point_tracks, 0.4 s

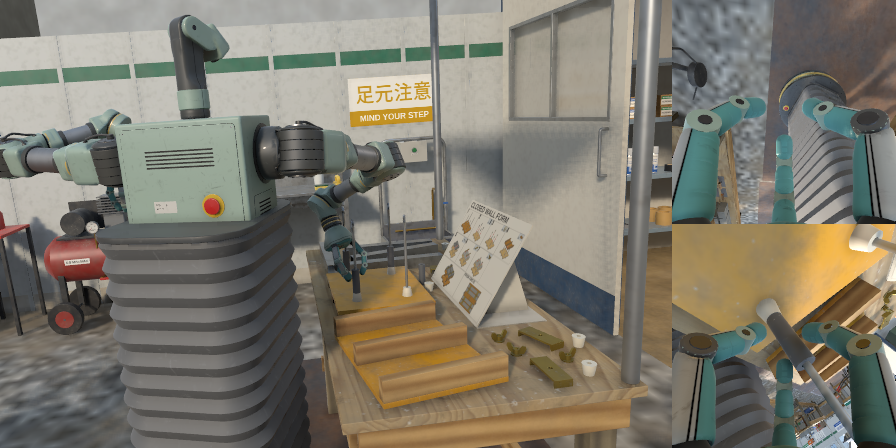R 48 147 1511, 37 89 -26, 46 -42 -78, 39, tips 0 -27 146, 24 14 146, -24 15 147. L -623 -55 1537, 7 98 20, 72 -19 66, 41, tips 0 28 146, 25 -14 147, -25 -14 147. Base. Camera 537, -7 -98 -21
0: (336.1, 236.4, 1.542)
1: (346.7, 276.5, 1.534)
2: (356.4, 269.5, 1.488)
3: (0.000, -0.027, 0.146)
4: (0.024, 0.014, 0.146)
5: (-0.024, 0.015, 0.147)
10: (120.1, 164.6, 1.512)
11: (136.3, 203.1, 1.557)
12: (116.1, 206.4, 1.517)
13: (0.000, 0.028, 0.146)
14: (0.025, -0.014, 0.147)
15: (-0.025, -0.014, 0.147)
base: (0.000, 0.000, 0.000)

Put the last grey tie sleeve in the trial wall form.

0: (324.5, 210.7, 1.548)
1: (334.2, 250.6, 1.545)
2: (343.9, 243.7, 1.498)
4: (0.024, 0.015, 0.146)
5: (-0.025, 0.015, 0.147)
10: (120.0, 164.7, 1.513)
11: (136.1, 203.2, 1.558)
12: (115.9, 206.6, 1.517)
